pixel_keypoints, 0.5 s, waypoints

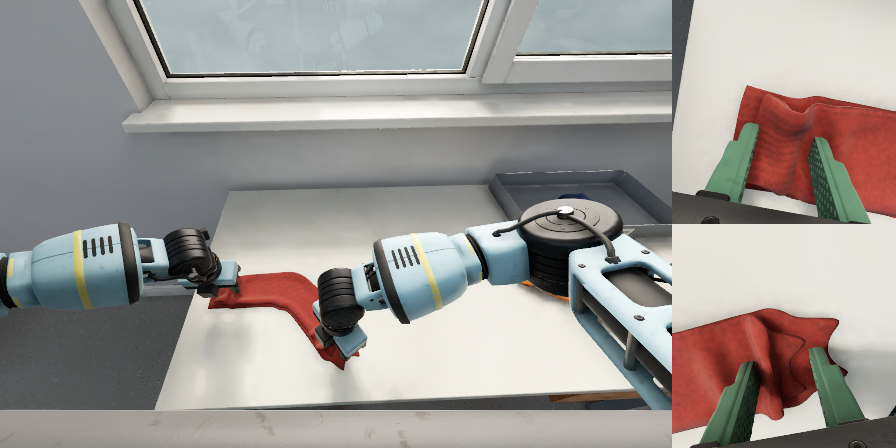R 4 256 578, -1 68 74, 59 60 -54, 39. L -273 159 663, -2 51 86, 100 -4 4, 40. Base. Head 0 48. Camera 1379, 0 -67 -74

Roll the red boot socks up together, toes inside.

R505645476494659485513699475 L365566492399591493370593493 B500500500 E500500
